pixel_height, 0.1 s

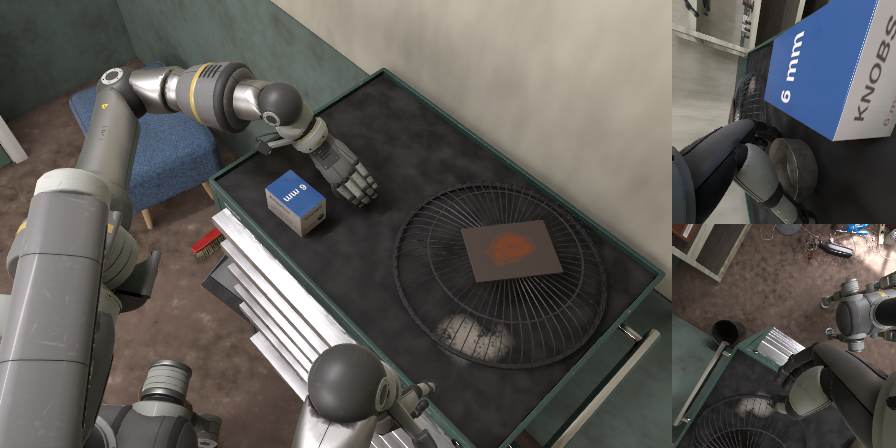R 105 704 220, 73 50 46, -43 86 -26, 12, tips 13 27 104, 20 51 105, 5 52 105, -9 34 56, -18 33 50. L 22 853 662, 40 85 34, -52 -9 85, 81, tips 13 14 101, 18 -93 101, 3 -95 102, -10 -97 99, -24 -94 81. Camera 875, 0 83 55, 100 0 0

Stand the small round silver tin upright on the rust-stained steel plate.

R422394171500500500501t500500500i500500500m501499500r500500500l500500500 L347180023500500500499t500497502i500504503m500506503r500507503l500506505
